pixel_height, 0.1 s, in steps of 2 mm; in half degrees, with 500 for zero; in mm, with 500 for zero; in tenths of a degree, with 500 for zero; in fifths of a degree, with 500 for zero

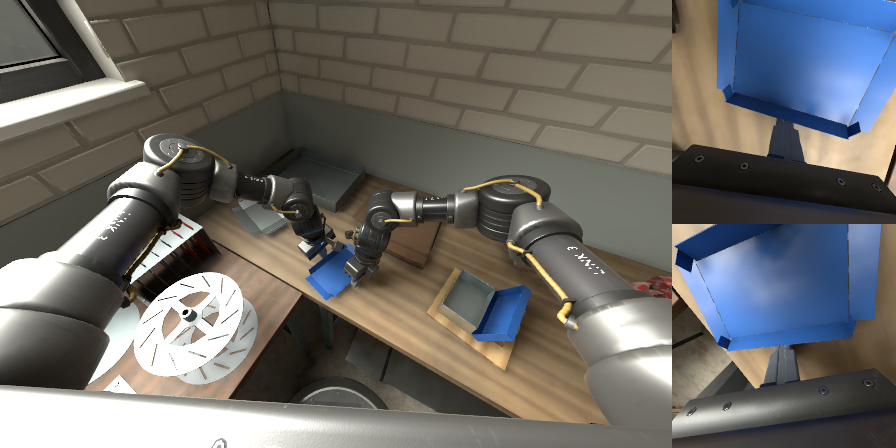R 61 646 326, -17 98 -13, 71 21 67, 0. L -42 644 426, 17 98 12, -71 21 -68, 0. Base. Head 3 49. Camera 1421, 0 75 66, 100 0 0

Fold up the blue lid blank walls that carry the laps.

R351278389501500501500 L326256389499501499500 B500500500
